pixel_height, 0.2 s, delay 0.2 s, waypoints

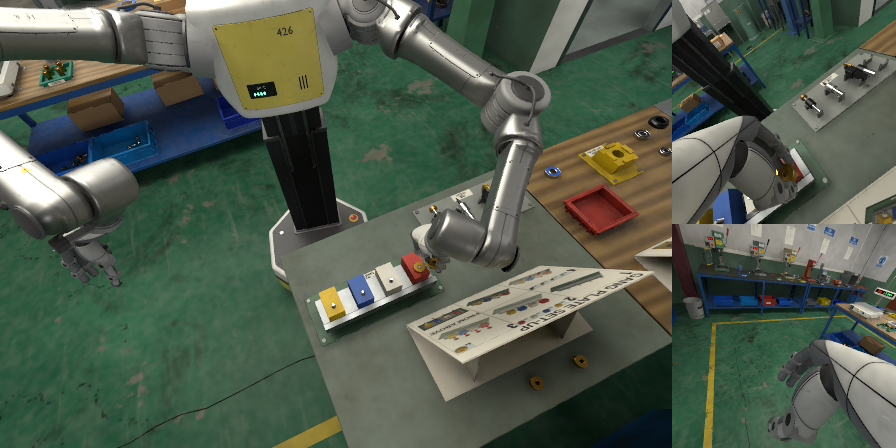R -500 543 257, -6 93 -37, -95 7 32, 51, tips 13 17 134, 26 84 135, 7 84 136, -11 43 71. L 175 726 353, 15 96 -22, 30 -26 -92, 21, tips 15 -31 134, 26 -67 135, 7 -69 136, -11 -46 60. Base. Camera 880, -7 84 54, 100 9 0

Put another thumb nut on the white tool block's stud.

R099276337500499500501t500500500i500501500m500500500r500500499 L406268146511444517485t501483495i499507498m499509497r500501501 B500500500
